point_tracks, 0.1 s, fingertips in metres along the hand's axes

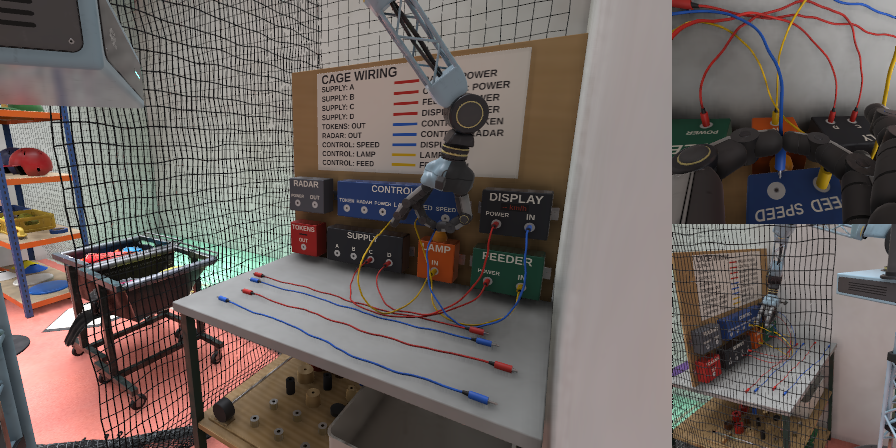R 246 10 885, -12 91 40, -85 -30 43, 0, tips 0 -14 158, 30 95 176, 0 7 161, -30 95 176. Base. Camera 390, 0 -98 -22
0: (446.0, 180.7, 0.837)
1: (438.0, 228.2, 0.881)
2: (430.2, 225.7, 0.889)
3 thumb: (0.000, -0.014, 0.158)
4 index: (0.030, 0.095, 0.176)
5 middle: (0.000, 0.007, 0.161)
6 ring: (-0.030, 0.095, 0.176)
base: (0.000, 0.000, 0.000)

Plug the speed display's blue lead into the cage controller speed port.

0: (445.7, 181.3, 0.838)
1: (437.8, 228.5, 0.883)
2: (430.0, 226.0, 0.892)
3 thumb: (0.000, -0.004, 0.152)
4 index: (0.030, 0.094, 0.177)
5 middle: (0.000, -0.008, 0.151)
6 ring: (-0.030, 0.094, 0.177)
